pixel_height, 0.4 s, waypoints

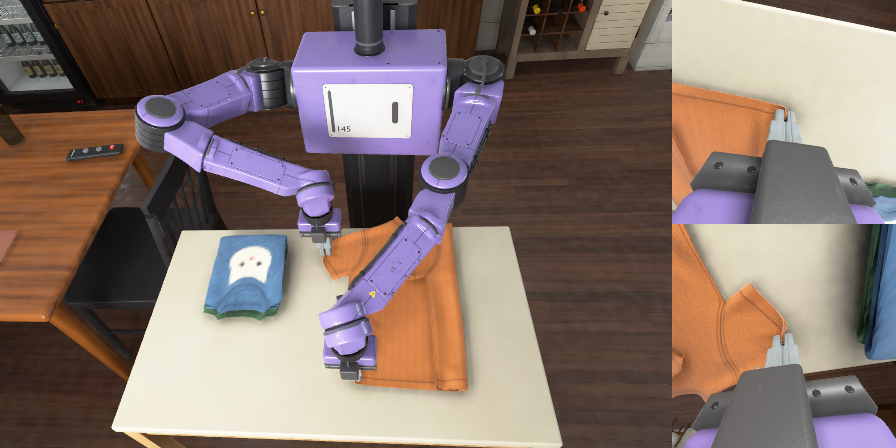R -106 874 665, 2 100 0, -100 2 9, 4. L -43 875 349, 1 100 0, -100 1 9, 3. Base. Camera 894, -7 76 64, 100 9 0

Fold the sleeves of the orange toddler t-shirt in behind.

R325242037500500501502 L355368035500500502501 B500500500
